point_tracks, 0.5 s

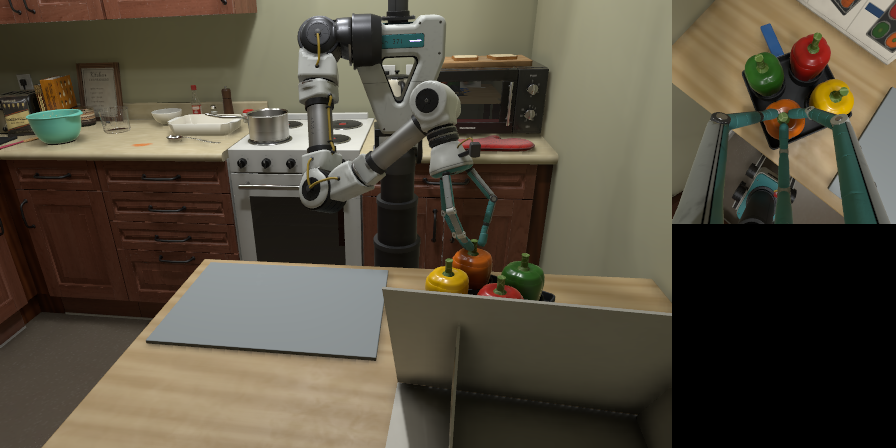R 268 39 961, 26 97 -4, -96 26 12, 17, tips 0 -17 199, 12 6 200, -12 7 199. Base. Camera 544, -4 -91 -40
0: (454.9, 183.9, 0.966)
1: (480.5, 240.2, 0.959)
2: (461.9, 245.0, 0.963)
3: (0.000, -0.017, 0.199)
4: (0.012, 0.006, 0.200)
5: (-0.012, 0.007, 0.199)
base: (0.000, 0.000, 0.000)

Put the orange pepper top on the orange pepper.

0: (453.8, 162.8, 0.952)
1: (488.6, 217.1, 0.939)
2: (456.0, 226.5, 0.946)
3: (0.000, -0.031, 0.200)
4: (0.027, 0.015, 0.200)
5: (-0.026, 0.016, 0.200)
